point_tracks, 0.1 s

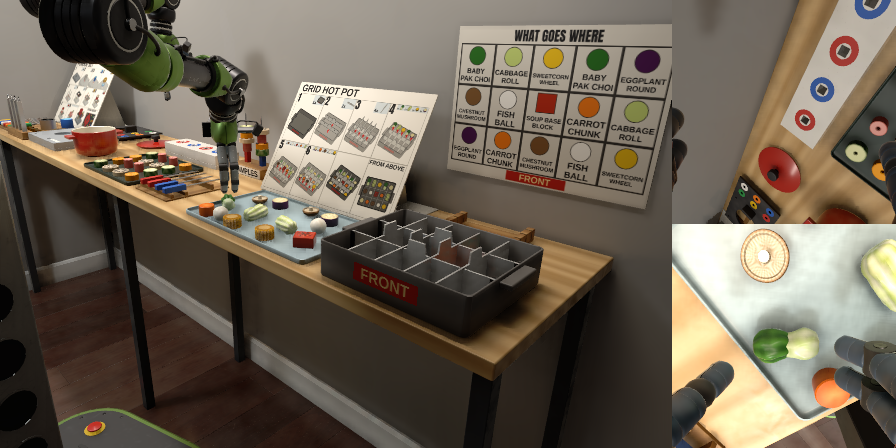R -246 -99 1133, -1 94 34, 30 33 -90, 68, tips 0 -43 146, 12 42 147, -12 42 147. L -464 -431 1493, 15 61 77, -37 76 -53, 126, tips 0 75 145, 12 -74 147, -12 -74 147. Base. Camera 369, 1 -94 -35
0: (222.9, 126.3, 1.092)
1: (224.5, 174.9, 1.173)
2: (228.5, 184.6, 1.094)
3: (0.000, -0.043, 0.146)
4: (0.012, 0.042, 0.147)
5: (-0.012, 0.042, 0.147)
10: (162.7, 42.9, 1.400)
11: (166.3, 94.0, 1.454)
12: (192.3, 64.2, 1.532)
13: (0.000, 0.075, 0.145)
14: (0.012, -0.074, 0.147)
15: (-0.012, -0.074, 0.147)
base: (0.000, 0.000, 0.000)

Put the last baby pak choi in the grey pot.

0: (221.0, 127.4, 1.094)
1: (222.4, 175.7, 1.175)
2: (226.3, 185.7, 1.096)
10: (162.8, 42.9, 1.400)
11: (166.3, 94.0, 1.454)
12: (192.4, 64.2, 1.532)
